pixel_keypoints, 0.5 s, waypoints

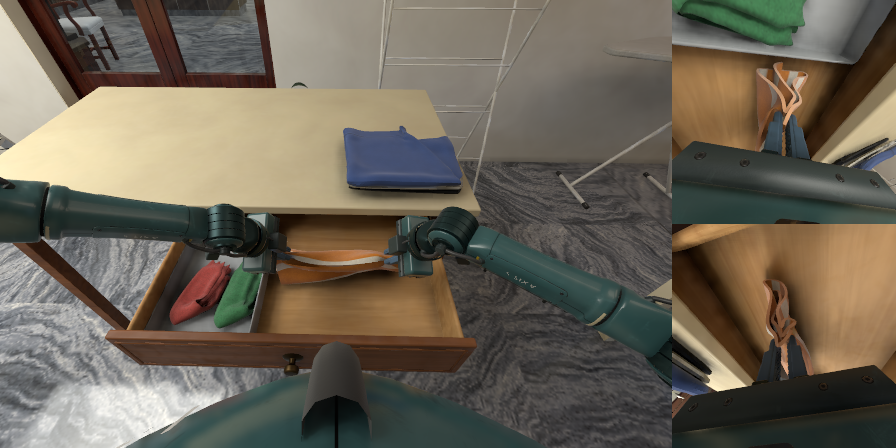R 120 71 653, -30 29 91, -2 95 -30, 10. L -115 65 660, 30 28 91, 1 -96 29, 6. Base. Head 0 46. Camera 638, 0 -70 -72

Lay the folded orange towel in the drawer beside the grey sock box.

R584544497554559492554575492 L417539498447555493446568493 B500500500 E501500
